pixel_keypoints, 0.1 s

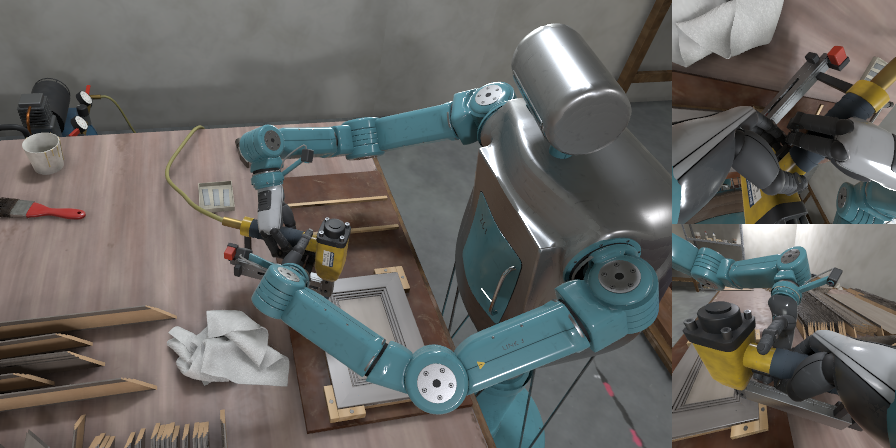R -81 52 1134, 46 74 48, -35 65 -67, 0, tips 14 44 122, 21 51 122, 4 51 122. L -57 48 1116, 31 -66 68, 11 -69 -72, 43, tips 15 -10 124, 20 -68 124, 4 -68 123. Base. Camera 1784, 8 -71 -70

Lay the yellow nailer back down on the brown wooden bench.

R428468497461530498457540498t509523489i498483491m500498498 L448606503471527508469551499t501473496i501507498m500499500 B500500500
